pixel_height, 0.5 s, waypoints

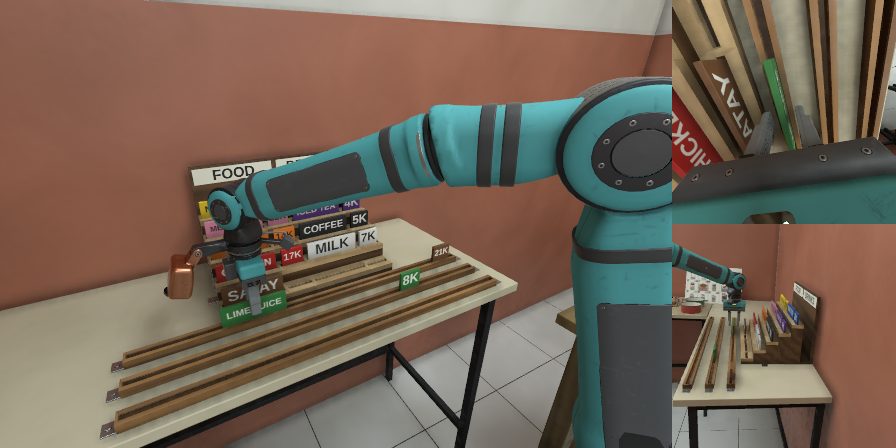R -185 428 571, 1 100 0, 45 -1 -89, 32. Base. Camera 463, -1 40 92, 100 2 0

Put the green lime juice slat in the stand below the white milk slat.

R252297048500500500468 B500500500
